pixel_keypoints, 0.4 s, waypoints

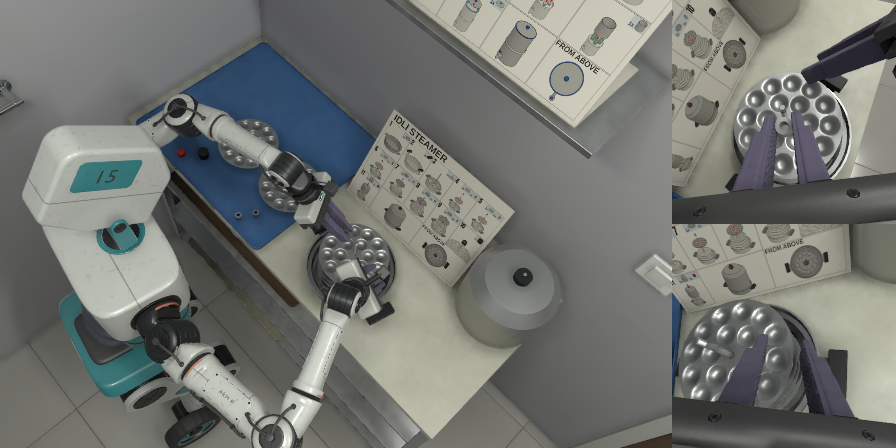R 97 131 1497, 31 -10 94, 45 89 -5, 38. L 23 22 1483, 50 54 67, -29 84 -46, 18. Base. Camera 2394, 6 -46 -88

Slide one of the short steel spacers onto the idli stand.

R525592500 L495477501518523504521512498 B500500500
